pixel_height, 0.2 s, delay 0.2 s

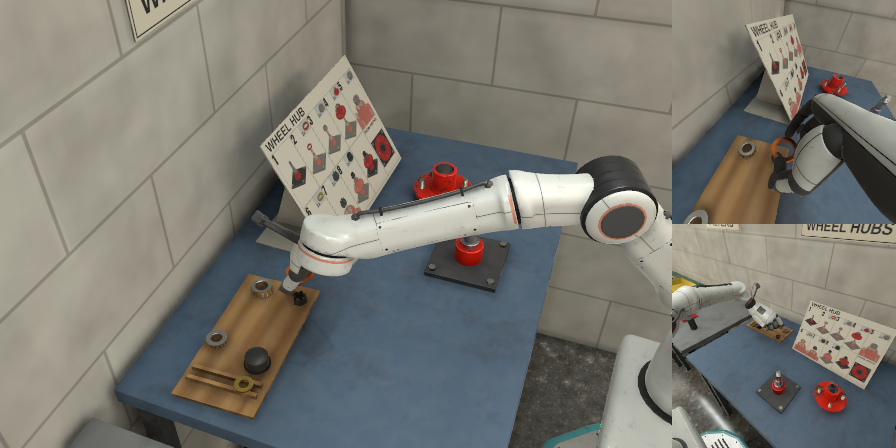R -102 912 961, -41 90 18, 41 1 91, 27, tips 24 34 155, 23 99 157, 9 64 89, -14 61 80, -31 60 72. Base. Camera 1015, -2 64 77, 100 3 0

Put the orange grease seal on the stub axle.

R346249124500510498485t500505499i501495499m500500500r500500500l500500500 B500500500
